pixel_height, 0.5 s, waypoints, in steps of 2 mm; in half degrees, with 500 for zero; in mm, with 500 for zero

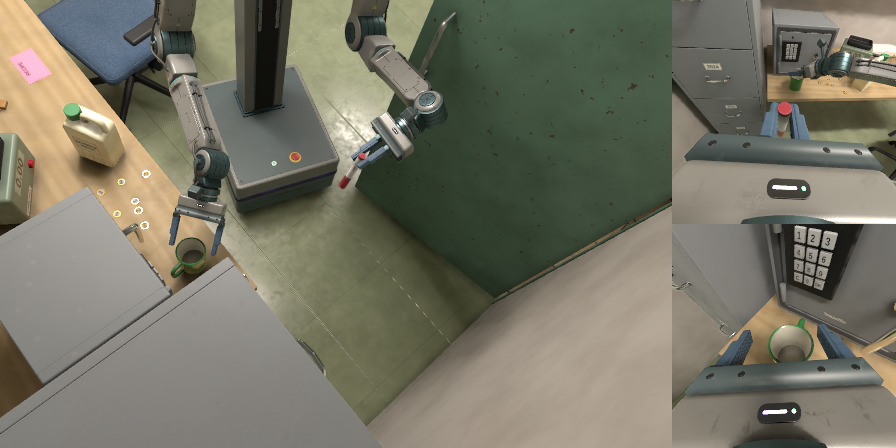R -161 1243 448, -17 53 -83, -98 0 20, 94. L 226 1054 619, -77 39 -51, -55 0 83, 16. Camera 2057, 15 91 39, 99 -16 0

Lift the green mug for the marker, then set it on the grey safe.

R191255373500500500499 L358159502500500500495
